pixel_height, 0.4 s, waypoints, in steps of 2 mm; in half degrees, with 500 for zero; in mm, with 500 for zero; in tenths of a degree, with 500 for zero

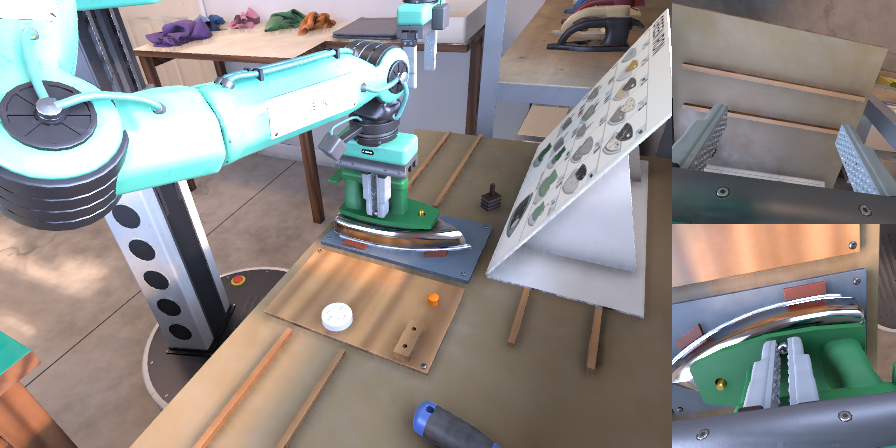R 23 386 572, -2 100 1, -87 -2 49, 8. L 128 267 827, -1 100 0, 48 0 88, 91. Base. Camera 1254, -6 58 81, 99 11 0

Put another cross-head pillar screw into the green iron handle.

R377207433499500499510 L420071493
